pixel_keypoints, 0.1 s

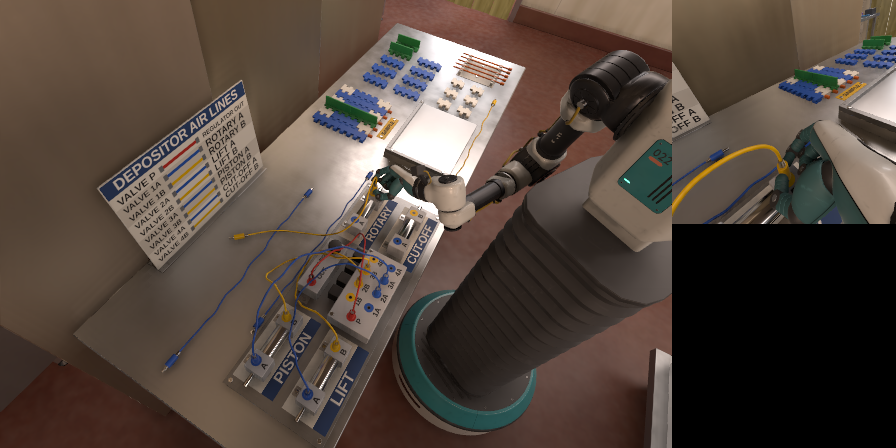R 100 -93 1039, -79 39 48, -8 -83 55, 3, tips 18 33 106, 18 58 108, 7 45 62, -10 43 55, -22 42 51. Base. Camera 1688, 7 -58 -81

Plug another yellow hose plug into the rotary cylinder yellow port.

R573419501535456498534442502t500495501i499504500m500500500r500500500l500500500 B500500500
